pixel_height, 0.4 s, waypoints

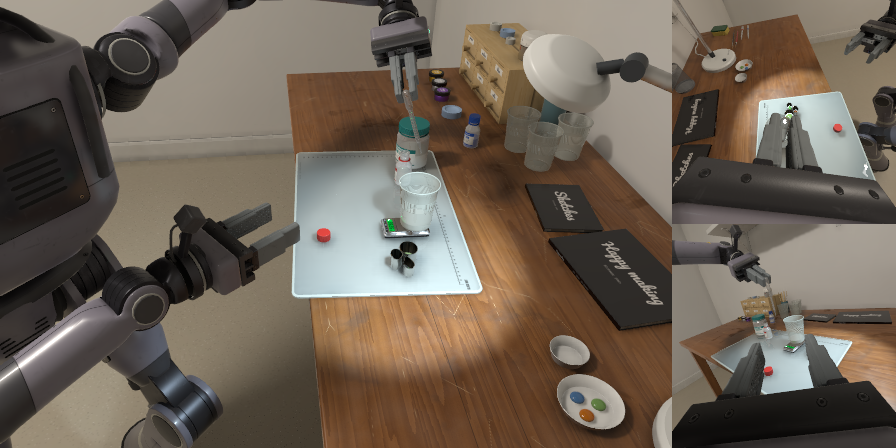R -80 457 608, 73 -1 68, 68 1 -73, 52. L 116 370 854, 5 55 -83, -96 27 12, 12. Camera 606, 0 60 80, 100 0 0

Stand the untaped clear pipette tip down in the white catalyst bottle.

R276223149 L411070239465463526499
